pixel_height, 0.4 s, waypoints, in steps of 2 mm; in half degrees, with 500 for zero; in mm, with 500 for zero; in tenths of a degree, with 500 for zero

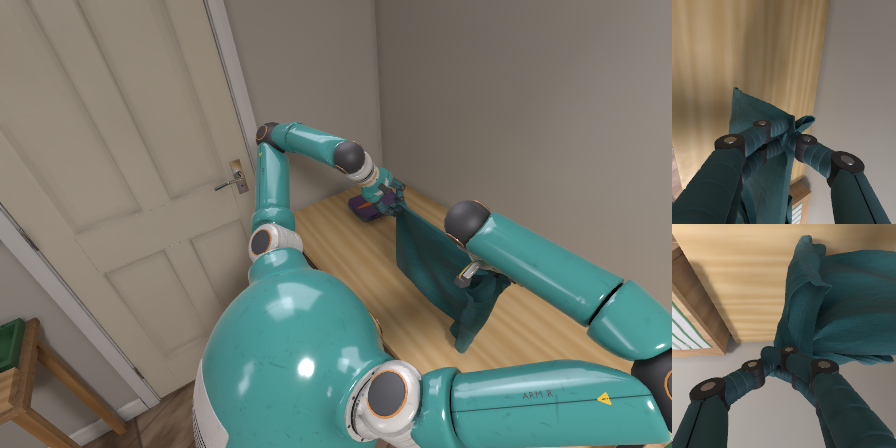R 277 541 516, 48 82 31, -54 0 84, 0, tips 0 -15 143, 12 -14 139, -12 -3 144. L 100 540 795, 48 82 31, 69 -58 44, 0, tips 0 8 145, 12 -3 147, -12 -6 145. Base. Camera 1654, -7 59 80, 99 12 0

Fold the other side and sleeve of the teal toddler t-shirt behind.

R502264571504500493500t500522489i500493495m500481488 L393197572504499493500t500471482i500523487m500521489 B500500500
